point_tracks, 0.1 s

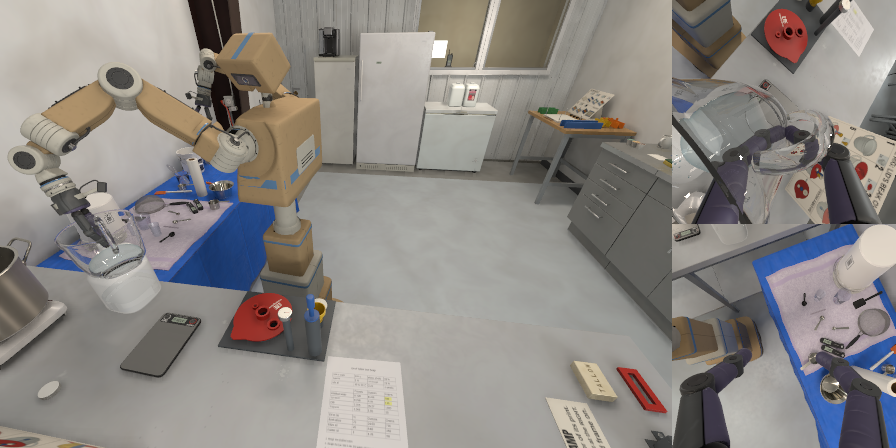R -656 -472 1362, -21 95 25, -83 -30 47, 75, tips 0 -46 146, 0 45 147. L -613 47 743, 40 84 36, 46 15 -87, 0, tips 0 7 146, 0 -7 146. Base. Camera 807, -1 -83 -56
0: (202.3, 100.0, 1.333)
1: (206.0, 127.4, 1.340)
2: (194.3, 124.7, 1.384)
3: (0.000, -0.046, 0.146)
4: (0.000, 0.045, 0.147)
10: (70.6, 201.2, 0.700)
11: (103.0, 241.4, 0.734)
12: (104.9, 239.9, 0.752)
13: (0.000, 0.007, 0.146)
14: (0.000, -0.007, 0.146)
base: (0.000, 0.000, 0.000)

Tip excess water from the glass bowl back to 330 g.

0: (202.3, 100.0, 1.333)
1: (206.1, 127.4, 1.340)
2: (194.4, 124.7, 1.384)
10: (69.6, 199.6, 0.696)
11: (102.3, 240.1, 0.733)
12: (104.1, 238.4, 0.750)
13: (0.000, -0.015, 0.133)
14: (0.000, 0.023, 0.125)
